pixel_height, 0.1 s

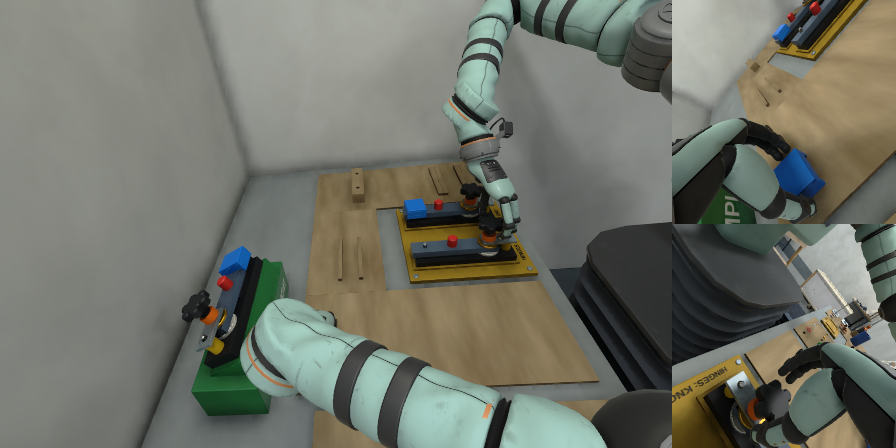R 235 414 509, 0 100 -1, 21 -1 -98, 57, tips 13 4 104, 20 74 105, 5 74 105. L -67 478 304, -1 100 0, -4 0 -100, 53, tips 13 -6 105, 20 -72 105, 5 -72 105. Base. Camera 501, -7 60 79, 99 11 0

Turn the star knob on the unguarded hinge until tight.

R493220087501470501501t500500500i500500500m500500500 L327356022500500500501t499500499i500500500m500500500 B500500500
